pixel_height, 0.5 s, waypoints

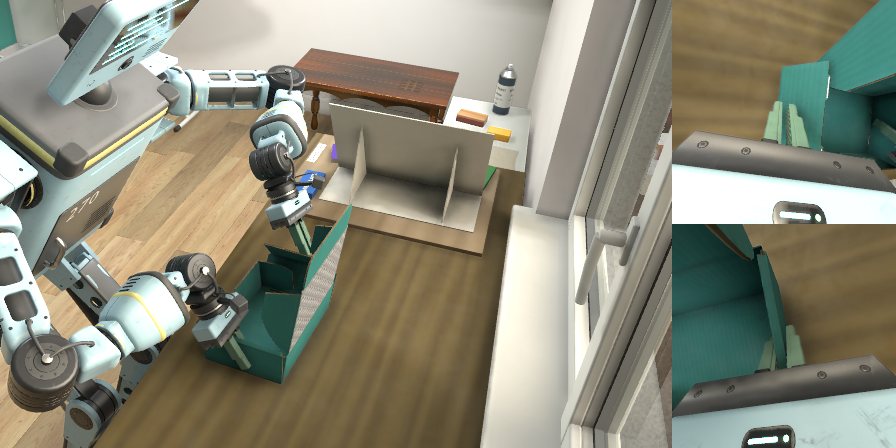R -109 972 951, 50 84 -19, -36 0 -93, 8. L -5 896 1218, 42 84 -35, -43 -15 -89, 7. Base. Camera 1002, 4 56 83, 100 -7 0

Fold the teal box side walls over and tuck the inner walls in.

R245359029501499500492 L295266092516489494557 B500500500
